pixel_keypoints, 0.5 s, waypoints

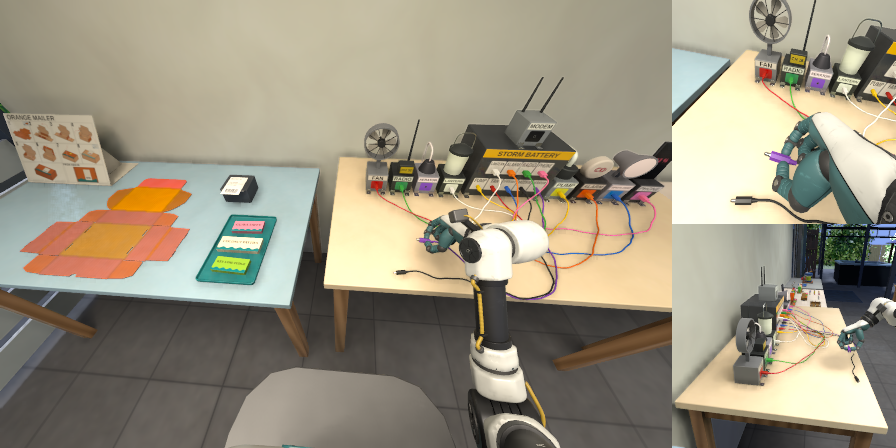R 241 51 605, -45 52 72, 23 -72 66, 1, tips 18 36 106, 19 57 108, 6 45 62, -10 43 55, -22 42 50. Base. Camera 582, -1 -68 -74

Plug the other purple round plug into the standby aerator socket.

R629462465590497498592492487t502516491i502485491m500499500r500500500l501500500 B500500500
